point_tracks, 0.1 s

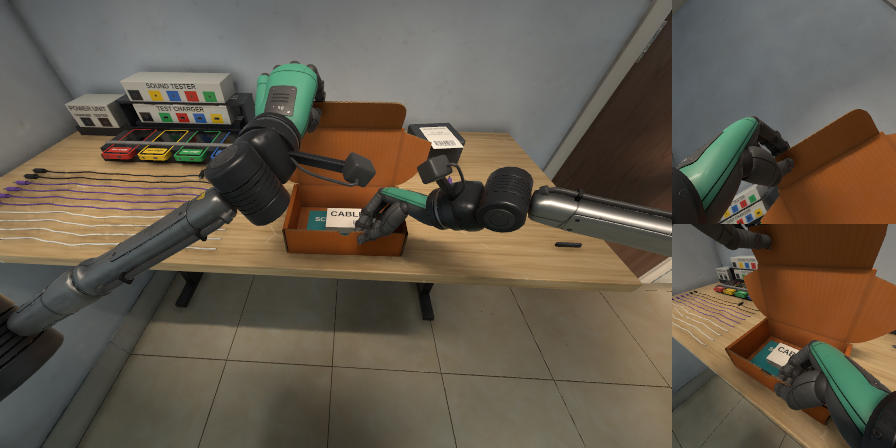R 46 19 462, -62 65 45, -22 -69 69, 0, tips 16 41 124, 19 54 125, 4 52 124, -13 49 122, -26 52 109. L -32 -181 410, 15 -23 96, -5 97 24, 0, tips 16 -41 123, 22 -55 126, 5 -54 125, -13 -53 123, -27 -51 110. Base. Head 0 31. Camera 1196, 0 -71 -71
0: (412.0, 185.7, 0.409)
1: (362.8, 238.1, 0.455)
2: (359.5, 230.0, 0.469)
3: (0.016, 0.041, 0.124)
4: (0.019, 0.054, 0.125)
5: (0.004, 0.052, 0.124)
6: (-0.013, 0.049, 0.122)
7: (-0.026, 0.052, 0.109)
10: (290.4, 86.5, 0.295)
11: (314.6, 114.2, 0.413)
12: (315.0, 100.5, 0.408)
13: (0.016, -0.041, 0.123)
14: (0.022, -0.055, 0.126)
15: (0.005, -0.054, 0.125)
16: (-0.013, -0.053, 0.123)
17: (-0.027, -0.051, 0.110)
base: (0.000, 0.000, 0.000)
head: (0.002, 0.542)

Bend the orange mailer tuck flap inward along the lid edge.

0: (413.1, 188.1, 0.413)
1: (363.3, 239.3, 0.458)
2: (360.2, 231.2, 0.473)
3: (0.019, 0.063, 0.113)
4: (0.020, 0.042, 0.120)
5: (0.004, 0.048, 0.122)
6: (-0.013, 0.050, 0.122)
7: (-0.028, 0.052, 0.109)
10: (292.6, 135.9, 0.318)
11: (314.9, 129.4, 0.427)
12: (314.7, 116.2, 0.418)
13: (0.017, -0.060, 0.115)
14: (0.020, -0.039, 0.119)
15: (0.005, -0.046, 0.121)
16: (-0.011, -0.045, 0.120)
